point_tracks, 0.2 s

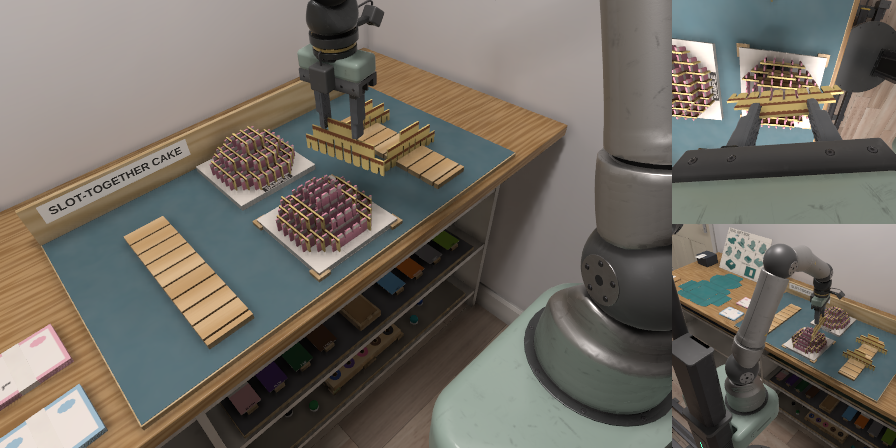R 9 -160 747, 8 72 69, 79 37 -48, 53. Base. Camera 600, -8 -72 -69
0: (334.2, 50.8, 0.664)
1: (322.6, 117.8, 0.764)
2: (358.9, 129.9, 0.729)
base: (0.000, 0.000, 0.000)

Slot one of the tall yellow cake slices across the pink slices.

0: (318.0, 66.6, 0.665)
1: (312.4, 130.3, 0.767)
2: (340.1, 145.4, 0.728)
